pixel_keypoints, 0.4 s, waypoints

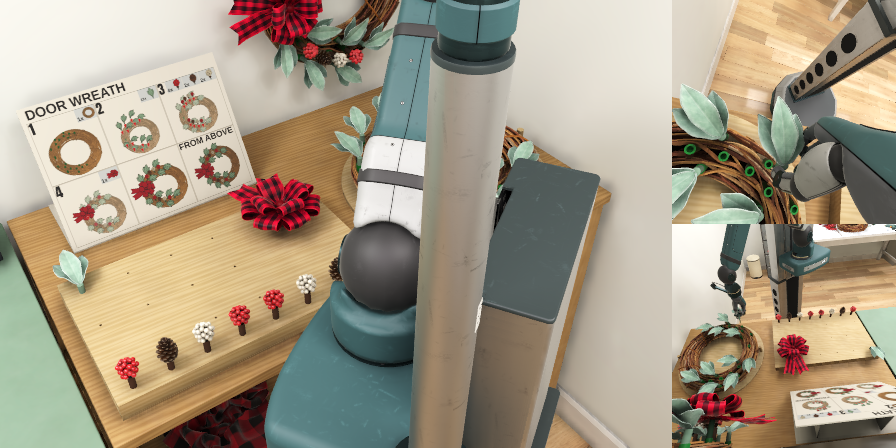R 231 -87 1401, 1 24 97, 4 97 -24, 0, tips 19 50 119, 17 71 108, 6 43 74. Base. Camera 940, -3 -77 -64

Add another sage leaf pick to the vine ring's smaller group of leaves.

R627408503617429503618444503t501508496i500497499m500500500 B500500500
